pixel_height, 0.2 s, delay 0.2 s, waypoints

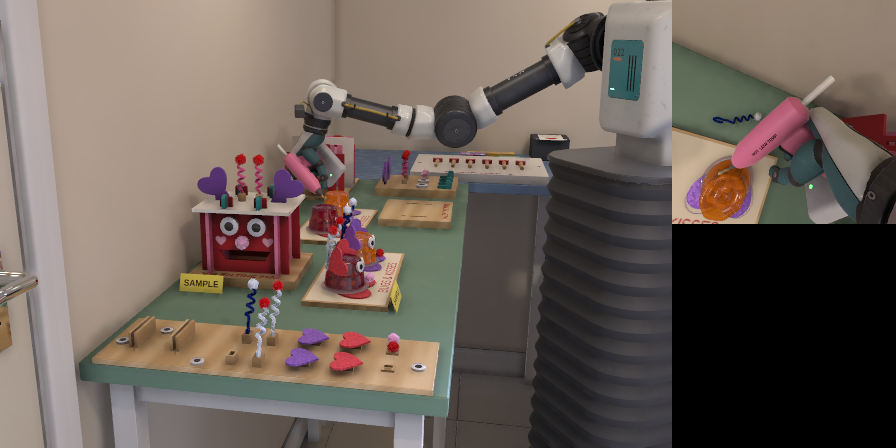R -57 380 1693, 35 91 -23, -83 41 38, 3, tips 14 15 124, 19 31 88, 6 33 88, -8 26 74, -19 24 81. Base. Camera 434, 0 27 96, 100 0 0

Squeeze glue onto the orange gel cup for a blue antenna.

R310191048501500500498t500501500i500499496m500496490r500501497l502498496 B500500500
